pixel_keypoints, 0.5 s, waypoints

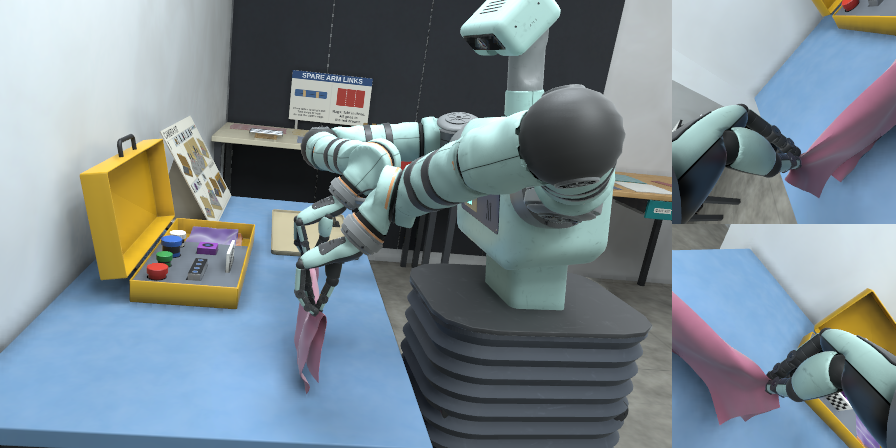R -47 58 1004, -11 95 28, -99 -8 -12, 0, tips 14 33 105, 20 41 105, 3 38 105. L -30 119 823, -11 96 27, 99 8 12, 0, tips 13 -34 105, 19 -43 106, 3 -40 105. Base. Camera 488, 11 -96 -28

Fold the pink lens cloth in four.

R473457495473556495461555495t500518493i497490496m501495497 L477521496476638497463637497t501486495i498510496m501503498 B500500500
